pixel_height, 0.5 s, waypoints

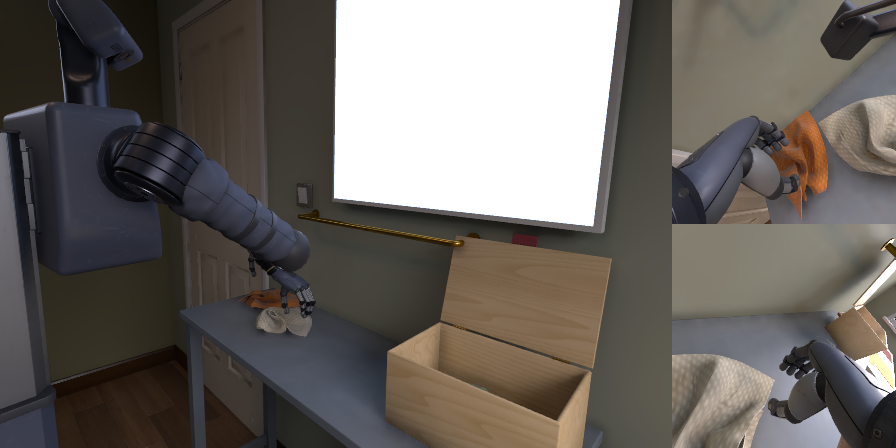R -111 433 1090, 2 100 -1, 97 -2 -23, 45, tips 15 17 124, 21 77 126, 4 77 125, -13 78 122, -27 79 109. L -252 375 1300, 0 100 0, -82 0 -58, 46, tips 15 -16 124, 21 -77 125, 4 -78 125, -12 -78 121, -28 -80 109. Camera 506, 0 15 99, 100 -1 0

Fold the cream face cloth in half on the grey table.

R295321032500509499501t500500500i500501500m500501500r500501500l500500500 L262271128500501500499t500499500i500499500m500500500r500500500l500500500
